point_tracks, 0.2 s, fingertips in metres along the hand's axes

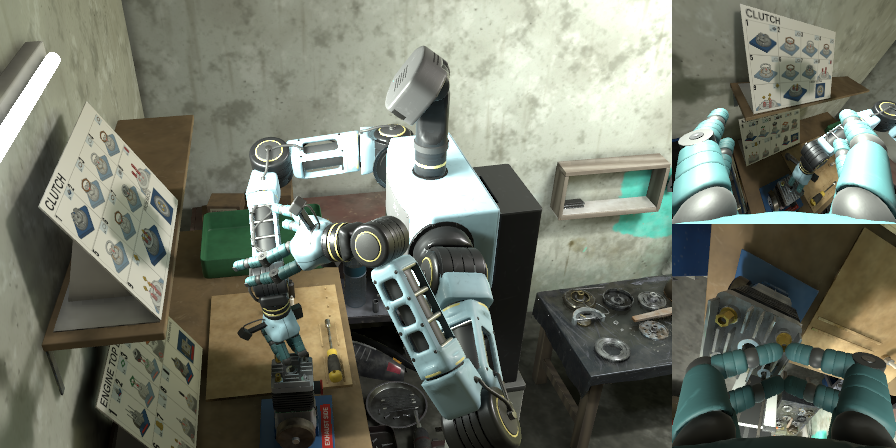R -108 288 1562, 11 80 59, -49 -47 73, 1, tips 19 -8 108, 19 9 108, -19 7 108, -19 -7 108. L -115 33 1164, -81 3 58, 40 -69 60, 112, tips 19 66 131, 19 -66 131, -19 -66 131, -19 66 131. Base. Camera 1305, -3 -83 -55
0: (277.1, 314.7, 1.491)
1: (288.0, 357.3, 1.554)
2: (283.8, 351.4, 1.569)
3 thumb: (0.019, -0.008, 0.108)
4 index: (0.019, 0.009, 0.108)
5 middle: (-0.019, 0.007, 0.108)
6 ring: (-0.019, -0.007, 0.108)
10: (323.9, 241.7, 1.094)
11: (282.9, 215.5, 1.204)
12: (245.9, 272.7, 1.125)
13 thumb: (0.019, 0.066, 0.131)
14 index: (0.019, -0.066, 0.131)
15 middle: (-0.019, -0.066, 0.131)
16 ring: (-0.019, 0.066, 0.131)
base: (0.000, 0.000, 0.000)

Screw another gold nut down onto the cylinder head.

0: (275.2, 313.7, 1.495)
1: (288.4, 353.9, 1.563)
2: (275.4, 349.8, 1.575)
3 thumb: (0.019, -0.015, 0.109)
4 index: (0.019, 0.015, 0.108)
5 middle: (-0.019, 0.012, 0.108)
6 ring: (-0.019, -0.012, 0.108)
10: (323.5, 241.6, 1.095)
11: (282.6, 215.5, 1.204)
12: (245.5, 272.6, 1.125)
